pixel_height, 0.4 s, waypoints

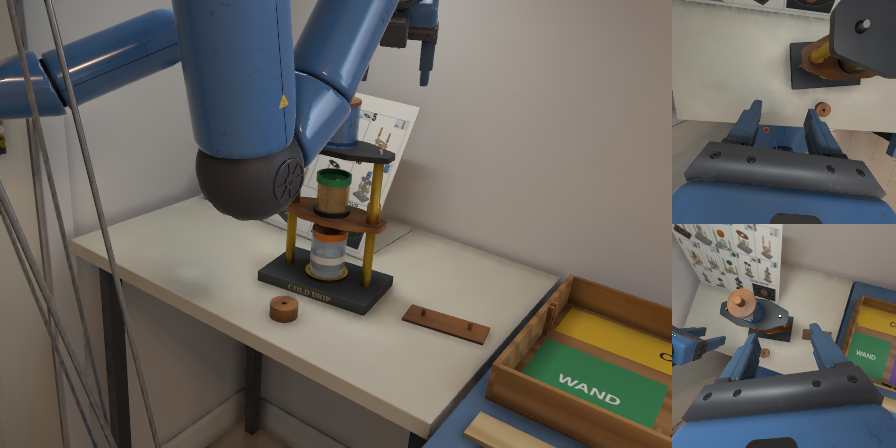R 90 154 865, 11 83 55, 99 -3 -15, 70. L -128 333 955, 17 97 19, 76 0 -65, 60. Base. Camera 540, 3 40 91, 100 -8 0

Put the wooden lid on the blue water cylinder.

done
